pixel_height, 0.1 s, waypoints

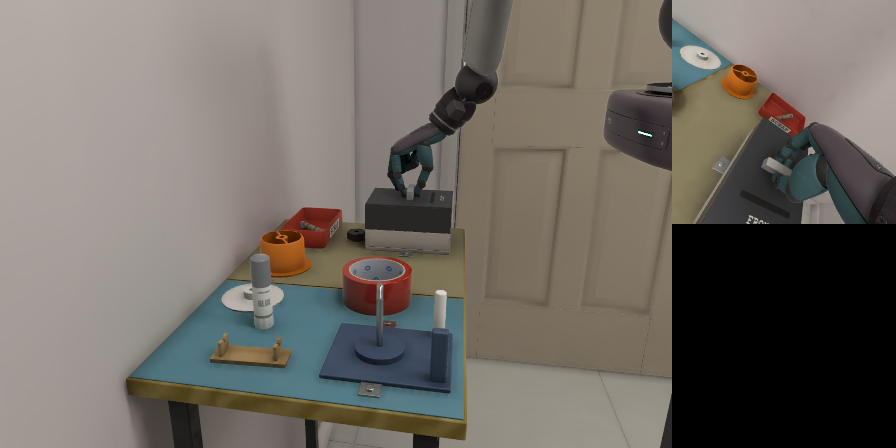R 140 277 1029, -2 100 0, -96 -2 27, 8, tips 15 31 124, 24 53 126, 7 55 125, -10 43 56, -22 42 50. Camera 387, -1 32 95, 100 2 0

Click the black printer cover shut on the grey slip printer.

R408187114500500499492t502517495i498492497m499493497r500499500l501499500
